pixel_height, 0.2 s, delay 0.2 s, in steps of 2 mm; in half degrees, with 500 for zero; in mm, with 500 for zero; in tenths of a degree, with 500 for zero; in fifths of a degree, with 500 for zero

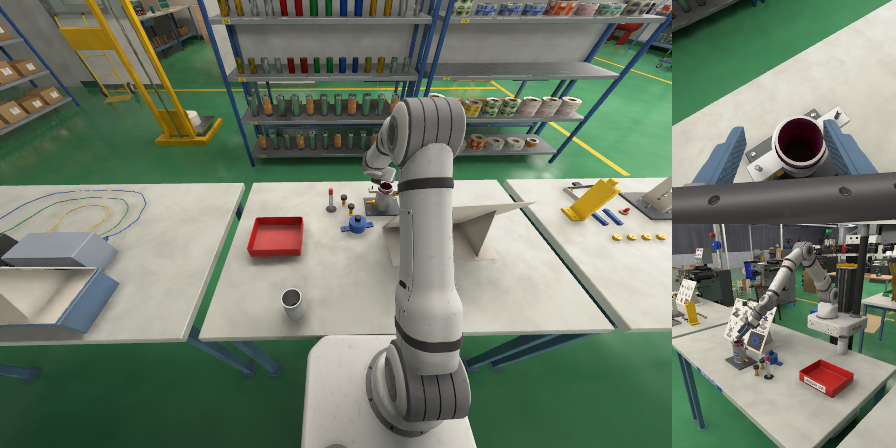R 195 567 759, 34 70 63, 88 0 -48, 72. Base. Head 0 49. Camera 1604, 0 75 66, 100 0 0

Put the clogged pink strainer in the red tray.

R386178513500504500500 B500500500
